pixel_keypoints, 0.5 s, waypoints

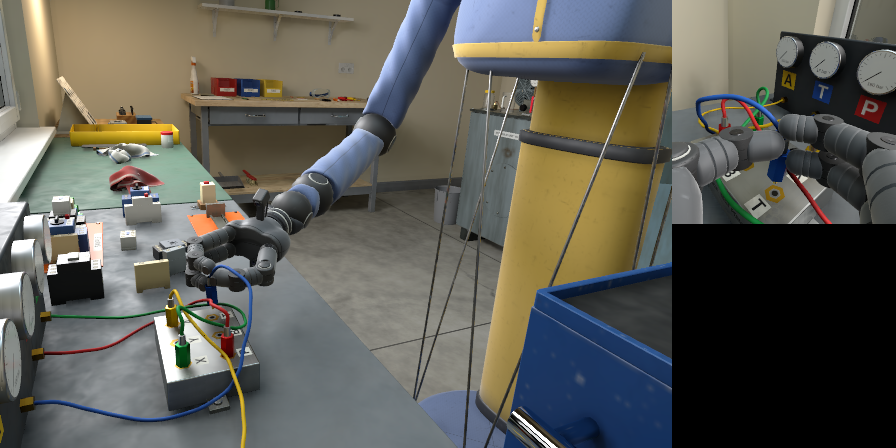R -177 78 662, -36 38 -85, -93 -22 30, 0, tips 0 -11 158, 15 5 161, -15 12 161. Camera 391, 5 -95 -31

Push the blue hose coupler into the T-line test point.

R416539503379598504367592504t500518488i500484489m500483490
